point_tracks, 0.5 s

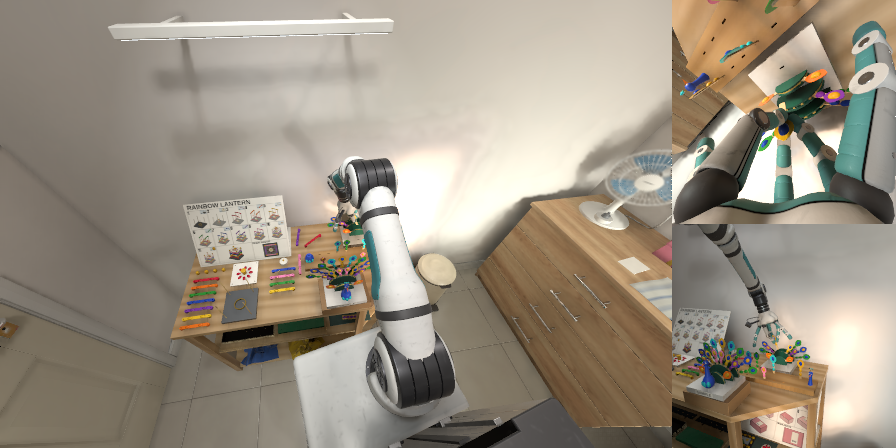R 86 -24 1084, 30 58 76, -15 -76 64, 2, tips 0 -6 147, 100 -33 139, 7 8 148, -6 8 148, -103 -34 137. Base. Camera 938, 0 -67 -74
0: (346.3, 201.4, 0.993)
1: (353.6, 219.6, 1.077)
2: (352.7, 216.1, 1.091)
3: (0.000, -0.006, 0.147)
4: (0.100, -0.033, 0.139)
5: (0.007, 0.008, 0.148)
6: (-0.006, 0.008, 0.148)
7: (-0.103, -0.034, 0.137)
base: (0.000, 0.000, 0.000)

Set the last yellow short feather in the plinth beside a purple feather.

0: (335.8, 201.3, 1.029)
1: (345.7, 217.9, 1.112)
2: (345.0, 214.8, 1.125)
3: (0.000, -0.002, 0.145)
4: (0.100, -0.033, 0.138)
5: (0.003, 0.006, 0.145)
6: (-0.002, 0.003, 0.145)
7: (-0.102, -0.033, 0.138)
